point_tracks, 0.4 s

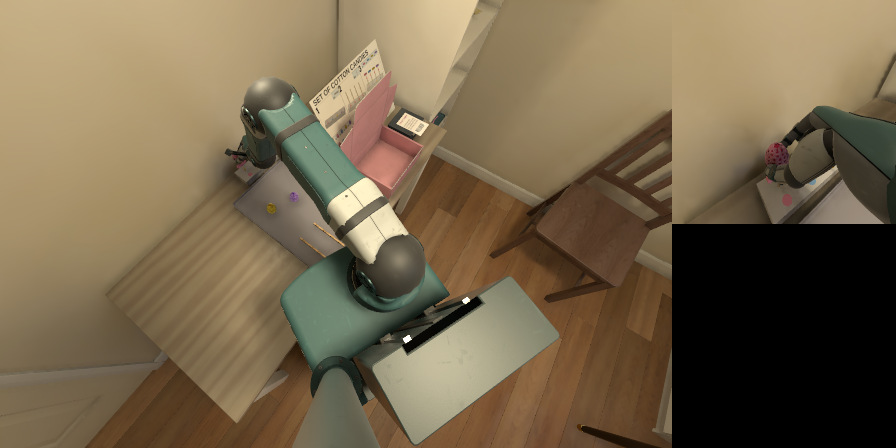R -361 -253 1011, -64 29 71, 3 -92 40, 16, tips 16 24 124, 16 66 126, 6 44 67. Base. Head -30 66. Camera 943, 0 -41 -91
0: (251.2, 138.1, 0.925)
1: (236.7, 158.7, 1.004)
2: (238.4, 150.7, 1.018)
3: (0.016, 0.024, 0.124)
4: (0.016, 0.066, 0.126)
5: (0.006, 0.044, 0.067)
base: (0.000, 0.000, 0.000)
head: (-0.515, 1.148)

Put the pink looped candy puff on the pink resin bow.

0: (251.9, 139.2, 0.932)
1: (237.8, 157.9, 1.013)
2: (238.8, 153.2, 1.021)
3: (0.016, 0.028, 0.123)
4: (0.016, 0.062, 0.124)
5: (0.006, 0.045, 0.067)
